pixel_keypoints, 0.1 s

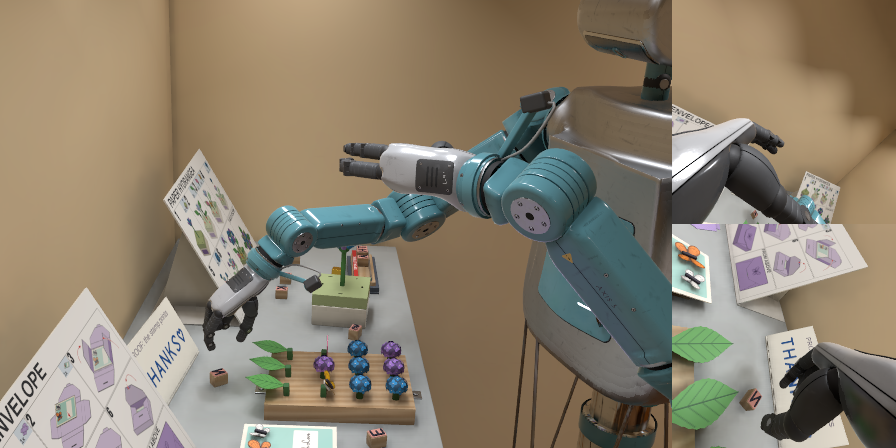R -189 200 1304, -20 83 52, -81 16 -56, 25, tips 15 19 124, 15 75 125, 6 43 74. L 75 -81 883, -11 -20 97, 99 0 11, 96, tips 15 12 123, 21 -106 124, 4 -106 125. Base. Camera 705, 4 -94 -32

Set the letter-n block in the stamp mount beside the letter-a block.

R398594501403670502376682500t500501500i500500500m500500500 L585415500 B500500500
